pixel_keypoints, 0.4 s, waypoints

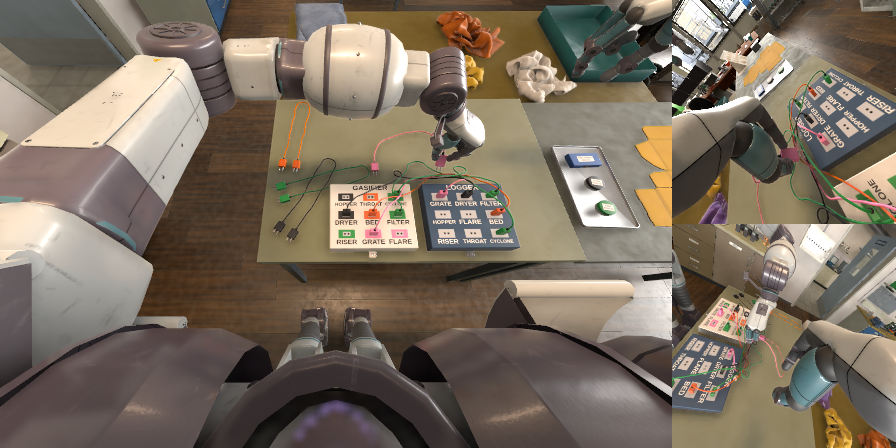R 537 -317 461, 0 37 93, -97 -24 10, 19, tips 21 31 153, 22 86 155, 9 55 93. L 307 -193 634, -3 21 98, -100 -3 -2, 8, tips 21 -39 153, 23 -78 155, 9 -55 79. Base. Head 0 69. Camera 697, 0 -36 -93

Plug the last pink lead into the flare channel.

R840155500770271499747267501t500500500i500500500m500500500 L689447425648443439654443439t502486496i502513497m500500500 B500500500
